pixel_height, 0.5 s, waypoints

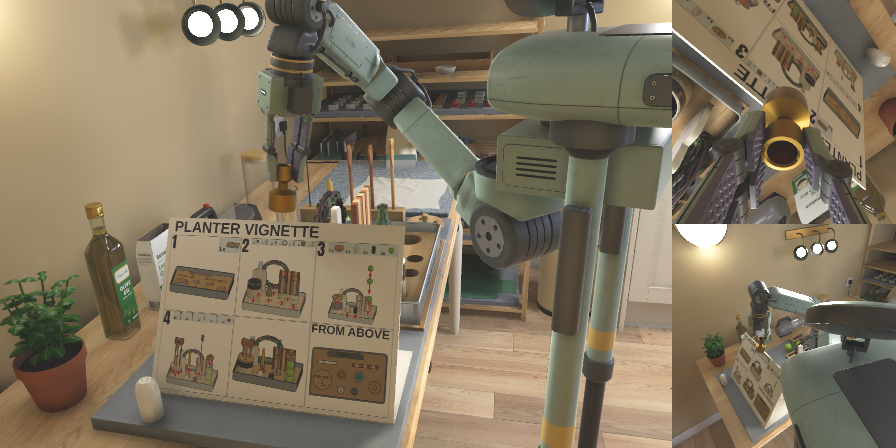R -100 239 859, -19 98 6, -86 -13 -50, 27. Base. Camera 625, -3 37 93, 100 7 0

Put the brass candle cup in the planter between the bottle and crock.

R341128404503501497488 B500500500
